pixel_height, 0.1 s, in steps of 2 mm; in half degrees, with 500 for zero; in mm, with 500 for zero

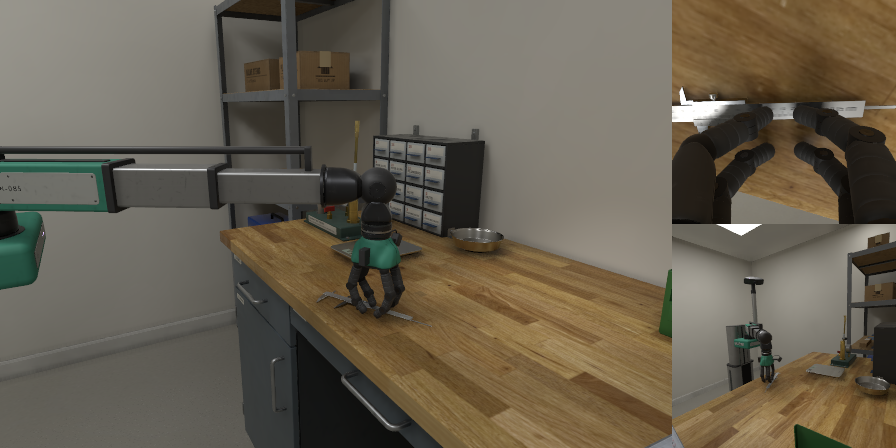R 77 398 830, 0 100 1, 81 0 -59, 16, tips 19 -16 147, 18 16 146, -18 17 147, -18 -17 146. Camera 1317, 0 26 97, 100 1 0

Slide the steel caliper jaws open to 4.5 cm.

R374302463500500500507t499495502i500503501m500501499r500500500
